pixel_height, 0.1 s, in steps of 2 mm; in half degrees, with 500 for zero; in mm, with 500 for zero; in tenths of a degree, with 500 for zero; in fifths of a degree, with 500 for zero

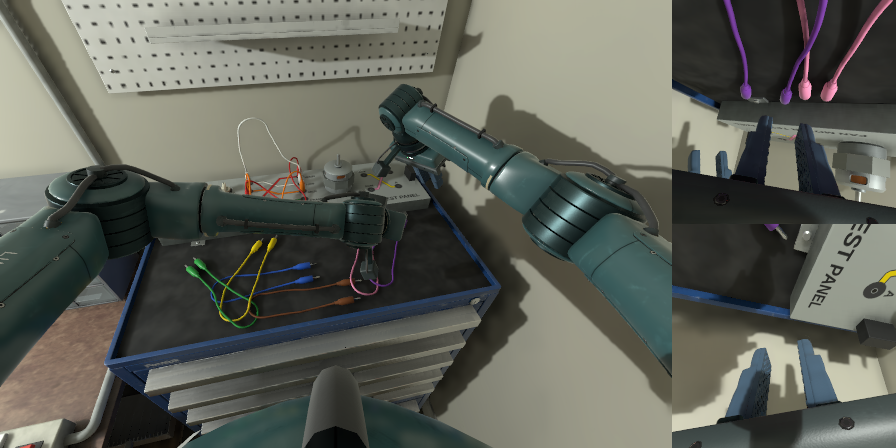R 213 371 541, 49 84 22, -61 15 78, 26. L 91 407 451, 27 63 73, -94 0 35, 22. Base. Head 0 43. Camera 1427, 0 68 73, 100 0 0

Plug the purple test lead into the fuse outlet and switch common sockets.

R430179528500500500500 L379217509500500500500 B500500500
